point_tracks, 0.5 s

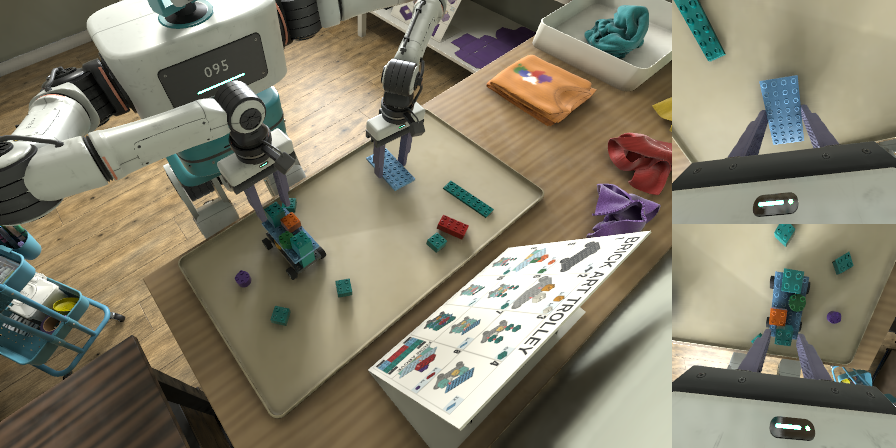R -132 -36 779, 5 54 84, -78 55 -31, 48. L 139 -149 951, 5 54 84, -86 46 -25, 63. Base. Camera 761, -5 -54 -84
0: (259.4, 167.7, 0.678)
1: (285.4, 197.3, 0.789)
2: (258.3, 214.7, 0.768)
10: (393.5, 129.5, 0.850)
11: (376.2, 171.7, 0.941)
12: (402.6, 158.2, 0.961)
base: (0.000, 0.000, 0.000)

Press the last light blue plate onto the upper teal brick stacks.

0: (228.0, 170.6, 0.639)
1: (259.0, 200.4, 0.751)
2: (231.5, 220.8, 0.727)
10: (366.7, 130.0, 0.766)
11: (352.7, 175.8, 0.857)
12: (378.1, 161.9, 0.877)
